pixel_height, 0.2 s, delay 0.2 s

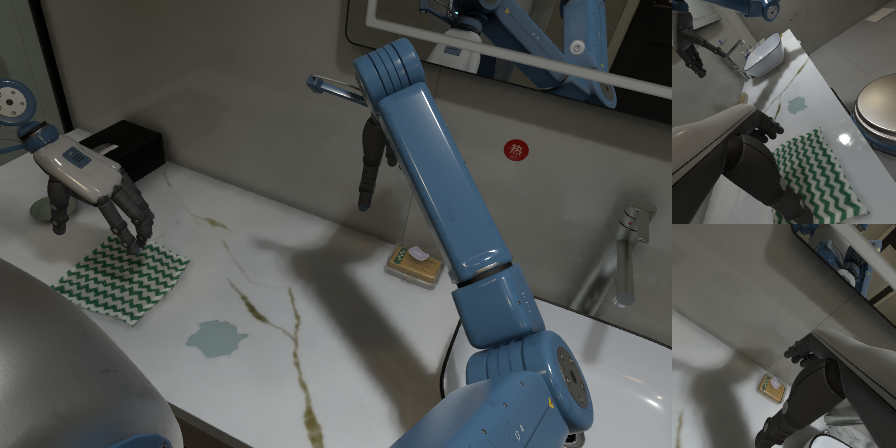R 131 512 784, 0 100 0, 43 0 90, 136, tips 21 -15 175, 30 148 177, 6 149 178, -18 150 173, -40 147 146. L -410 677 760, 0 100 0, -98 0 21, 136, tips 21 15 175, 30 -148 177, 6 -149 178, -18 -150 173, -40 -147 146. Camera 811, 6 62 78, 100 -9 0

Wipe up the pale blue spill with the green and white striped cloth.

R381178299500500500500 L112249084500514500500
